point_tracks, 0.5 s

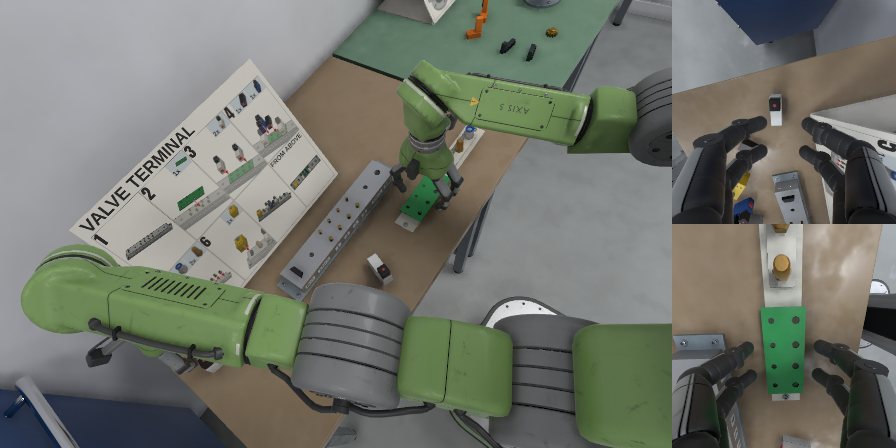R 181 -70 771, 18 47 86, 78 46 -42, 66, tips 18 -41 147, 18 41 147, -18 41 147, -18 -41 147. L -236 187 628, 18 47 86, -60 -64 48, 37, tips 18 27 146, 18 -27 146, -18 -27 146, -18 26 146. Base. Camera 699, -18 -47 -86
0: (425.4, 150.8, 0.667)
1: (406.0, 179.7, 0.789)
2: (443.2, 197.8, 0.752)
3: (0.018, -0.041, 0.147)
4: (0.018, 0.041, 0.147)
5: (-0.018, 0.041, 0.147)
6: (-0.018, -0.041, 0.147)
10: (147.9, 317.8, 0.524)
11: (185.1, 323.0, 0.642)
12: (199.6, 350.4, 0.614)
13: (0.018, 0.027, 0.146)
14: (0.018, -0.027, 0.146)
15: (-0.018, -0.027, 0.146)
16: (-0.018, 0.026, 0.146)
base: (0.000, 0.000, 0.000)

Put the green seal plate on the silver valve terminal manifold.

0: (426.0, 155.9, 0.679)
1: (406.4, 183.6, 0.801)
2: (443.1, 201.7, 0.765)
6: (-0.018, -0.042, 0.147)
10: (148.0, 317.7, 0.524)
11: (185.1, 322.9, 0.641)
12: (199.7, 350.4, 0.614)
14: (0.018, -0.027, 0.147)
15: (-0.018, -0.027, 0.147)
16: (-0.018, 0.027, 0.147)
